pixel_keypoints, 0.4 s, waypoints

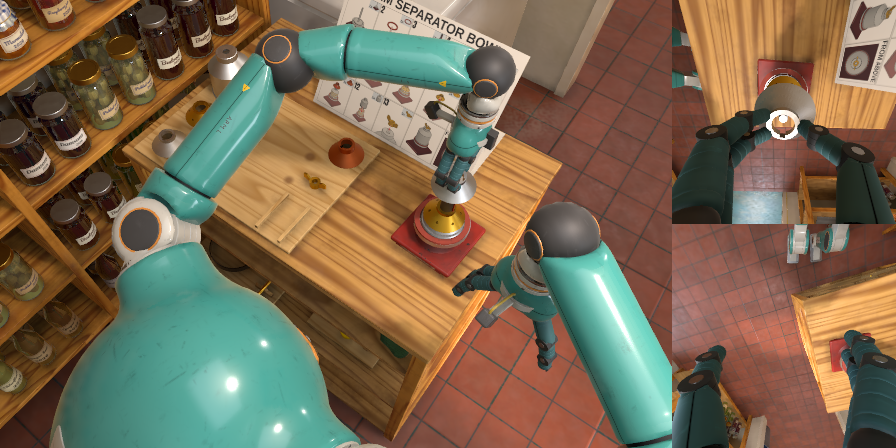R 233 135 785, 0 52 85, -64 -66 40, 126, tips 0 -75 146, 12 74 147, -12 74 147. L 214 -88 989, 0 53 85, 62 -66 41, 28, tips 0 23 145, 12 -22 147, -12 -21 146. Base. Camera 1814, 0 -52 -85

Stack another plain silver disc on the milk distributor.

R691588500 L629373542620433531611449536t500485495i500515495m500511496 B500500500
